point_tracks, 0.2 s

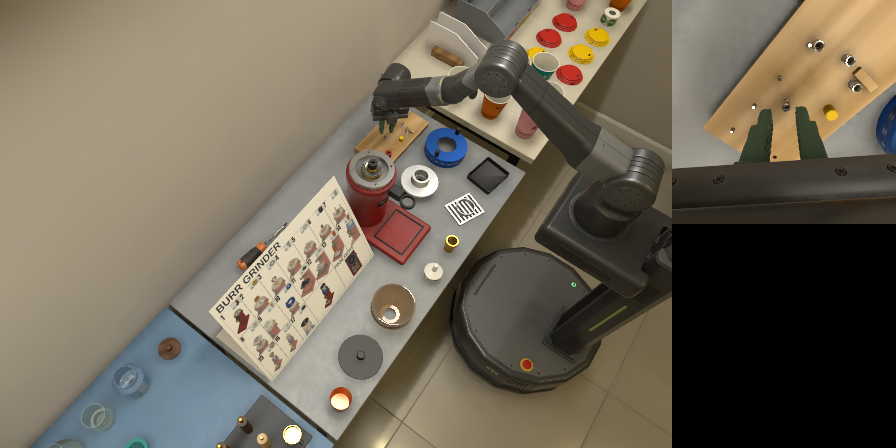R 164 -311 1736, -3 47 88, 99 -11 9, 22. Base. Camera 1450, 3 -47 -88
0: (389.8, 102.9, 1.630)
1: (379.1, 128.3, 1.734)
2: (391.7, 127.1, 1.738)
base: (0.000, 0.000, 0.000)

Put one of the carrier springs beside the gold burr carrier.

0: (389.8, 106.7, 1.644)
1: (379.1, 131.6, 1.748)
2: (391.6, 130.4, 1.751)
